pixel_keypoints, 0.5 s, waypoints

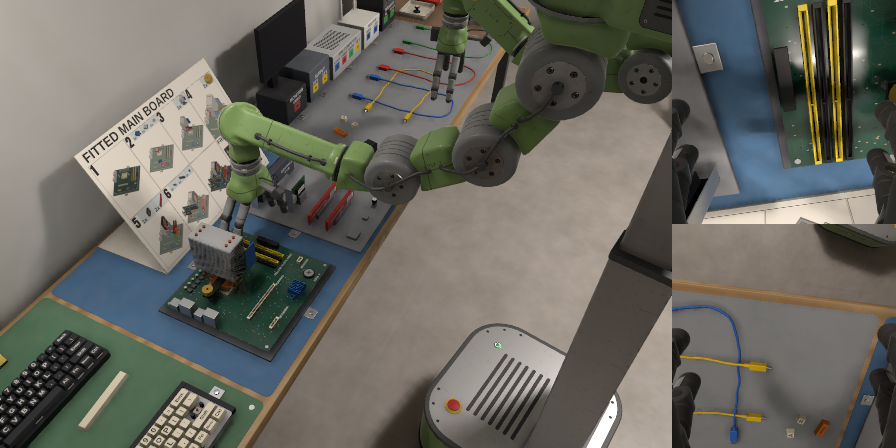R 280 -359 1486, 2 72 69, -32 66 -68, 126, tips 18 -74 147, 18 74 147, -18 74 147, -18 -74 147. L -175 -3 1276, 1 73 68, -61 54 -57, 126, tips 21 71 147, 18 -74 147, -18 -74 146, -18 73 147. Base. Camera 930, -2 -72 -69

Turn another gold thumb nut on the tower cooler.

R614219499615265499604308499 L415441492396534494445478492t497504499i500500499m500500500 B501500500
